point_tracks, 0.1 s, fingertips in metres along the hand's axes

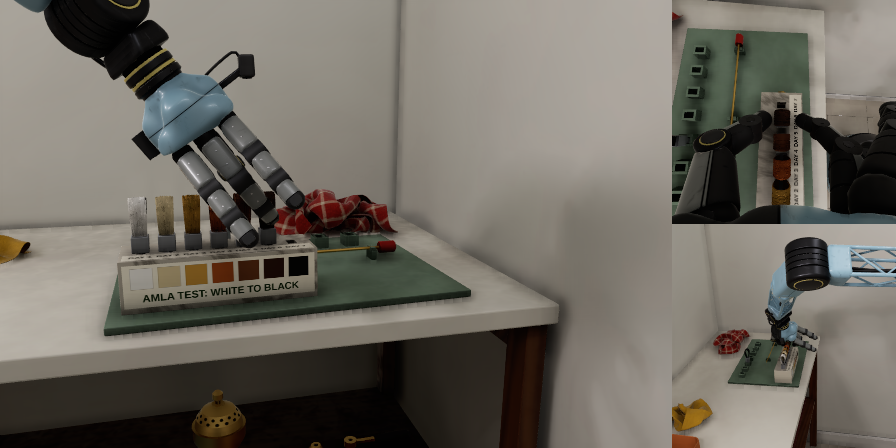R -92 -24 683, 58 75 32, 26 20 -94, 32, tips 0 -29 175, 30 122 159, 0 26 178, -30 121 160. Camera 246, 0 -98 -22
0: (194.3, 124.3, 0.645)
1: (256.8, 199.8, 0.707)
2: (262.4, 206.8, 0.659)
3 thumb: (0.000, -0.029, 0.175)
4 index: (0.030, 0.122, 0.159)
5 middle: (0.000, 0.026, 0.178)
6 ring: (-0.030, 0.121, 0.160)

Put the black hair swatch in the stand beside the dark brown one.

0: (191.0, 90.7, 0.643)
1: (254.0, 169.4, 0.705)
2: (259.4, 174.1, 0.657)
4 index: (0.030, 0.124, 0.157)
6 ring: (-0.030, 0.124, 0.158)
